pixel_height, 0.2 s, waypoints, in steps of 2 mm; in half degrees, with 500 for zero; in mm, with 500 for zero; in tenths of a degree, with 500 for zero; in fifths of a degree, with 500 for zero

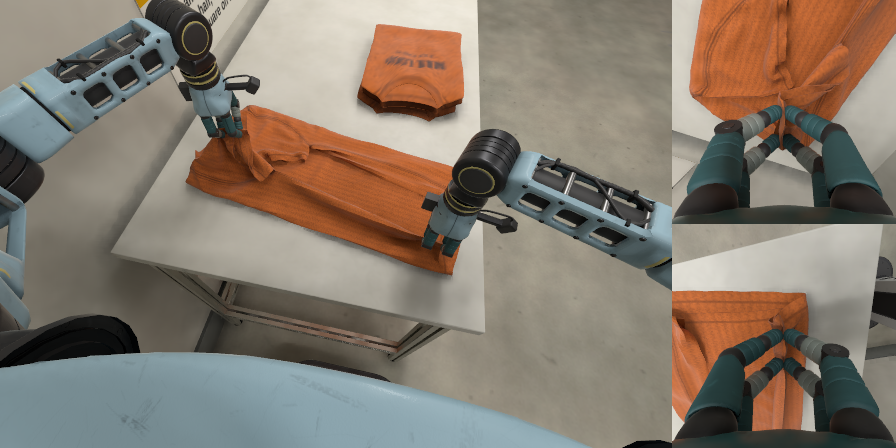R 194 530 265, 0 100 0, -39 0 -92, 0, tips 19 -9 132, 19 7 132, -19 6 132, -19 -8 132. L -226 469 495, 1 99 12, 7 12 -99, 0, tips 18 7 131, 19 -9 131, -19 -11 131, -19 4 131. Base. Head 12 60. Camera 1400, 0 87 49, 100 0 0

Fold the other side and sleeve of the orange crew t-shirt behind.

R436236432500498499501t500524487i500467478m500468478r500533478 L238126457505480497501t501478487i500531480m500530481r500469478 B500500500 E500500
